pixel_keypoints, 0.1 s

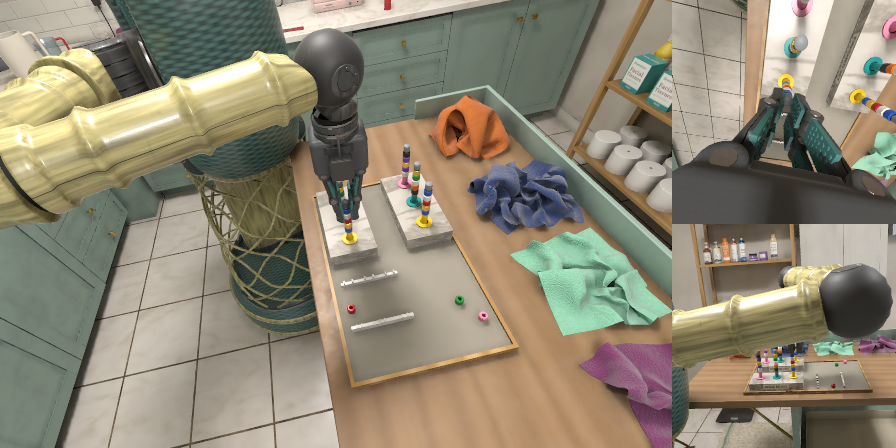R 17 -35 577, 11 66 74, 99 -14 -2, 12. Camera 1383, -11 -66 -75

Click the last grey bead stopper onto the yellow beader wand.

R501382500496471501522465500
